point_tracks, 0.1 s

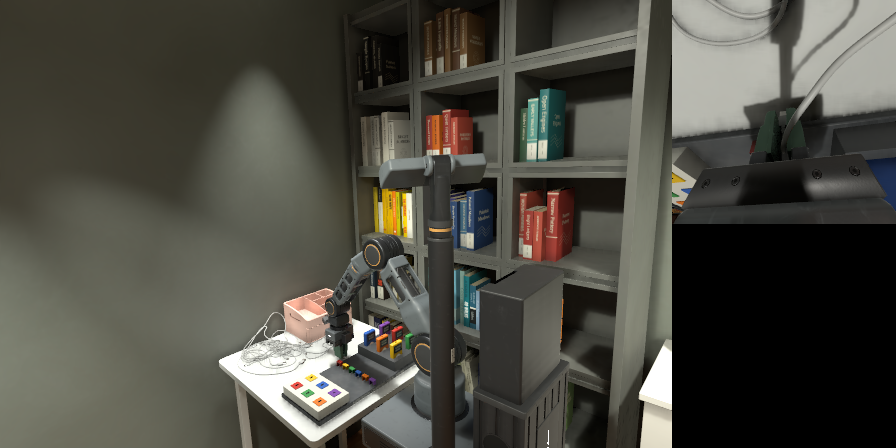R 18 479 1419, 6 98 18, 74 -17 65, 10. Base. Camera 762, -6 -98 -18
0: (337.9, 321.7, 1.397)
1: (336.9, 353.4, 1.409)
2: (342.9, 350.2, 1.429)
base: (0.000, 0.000, 0.000)

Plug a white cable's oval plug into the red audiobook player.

0: (337.4, 315.6, 1.393)
1: (337.4, 347.0, 1.408)
2: (341.6, 344.9, 1.422)
